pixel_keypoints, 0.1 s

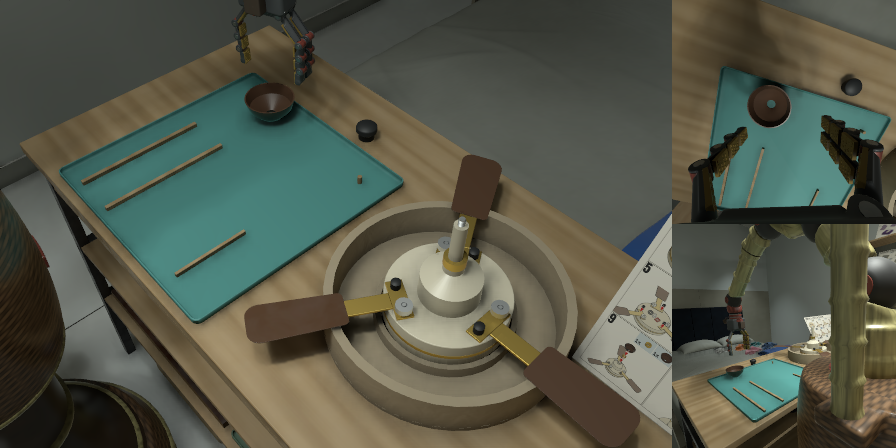R -115 -292 1242, 2 68 73, 88 34 -34, 113. Base. Camera 868, -1 -67 -74

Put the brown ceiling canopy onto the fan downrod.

R424188537402258534460287536 B500500500
